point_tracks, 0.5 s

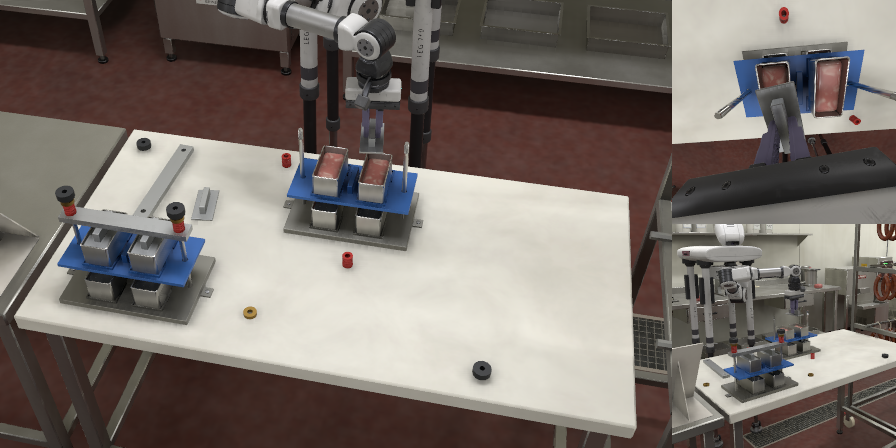R 77 -198 1809, 1 72 70, -100 -4 6, 13. Base. Camera 2140, -1 -72 -69
0: (372.6, 82.8, 1.725)
1: (379.2, 130.0, 1.808)
2: (363.4, 129.4, 1.810)
base: (0.000, 0.000, 0.000)

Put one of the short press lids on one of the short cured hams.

0: (374.6, 104.6, 1.732)
1: (377.8, 151.1, 1.814)
2: (368.6, 149.9, 1.817)
